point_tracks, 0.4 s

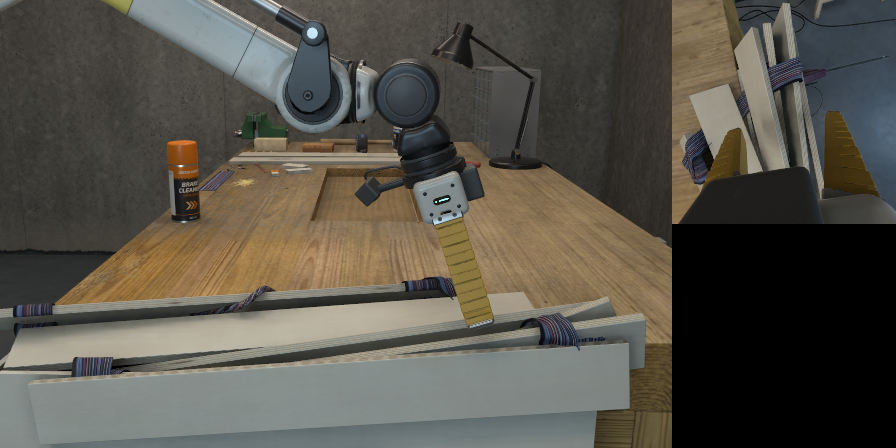R 163 95 828, 32 92 21, -7 25 -97, 111. Camera 478, 0 -97 -24
0: (444.1, 209.5, 0.802)
1: (467.8, 285.1, 0.891)
2: (480.8, 325.6, 0.765)

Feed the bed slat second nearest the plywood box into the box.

0: (455.5, 244.5, 0.811)
1: (479.2, 316.5, 0.899)
2: (493.0, 360.7, 0.772)
